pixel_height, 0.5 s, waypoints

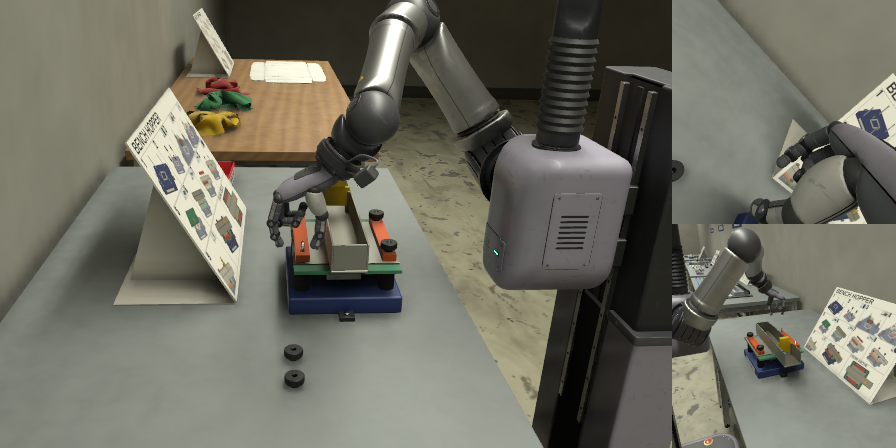R -41 370 834, 1 100 0, -100 1 8, 23, tips 12 15 104, 13 64 105, 5 36 62, -9 34 55. Base. Camera 522, 1 38 92, 100 -4 0

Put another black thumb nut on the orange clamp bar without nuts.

R294257143500484500499t500500500i500499500m500501499r500500500 B500500500
